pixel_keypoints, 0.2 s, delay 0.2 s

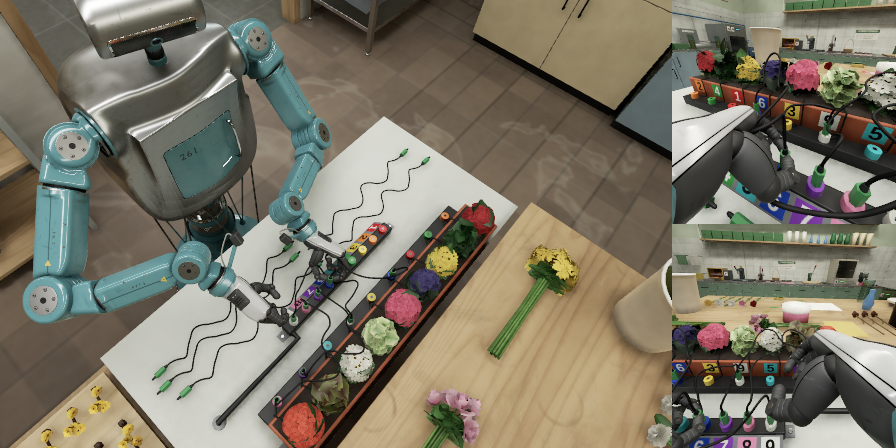R -118 178 949, 55 18 82, 47 74 -48, 12, tips 17 28 107, 17 66 107, 7 43 74. L -13 149 1103, 2 96 30, -100 4 -5, 2, tips 18 -34 107, 19 -57 109, 7 -45 63. Base. Camera 1945, 5 -50 -87

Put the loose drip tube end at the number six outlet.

R407616500444611498449625502t500499499i500500500m500500500 L493519502491584502496584501t500499498i500498497m500502508 B500500500
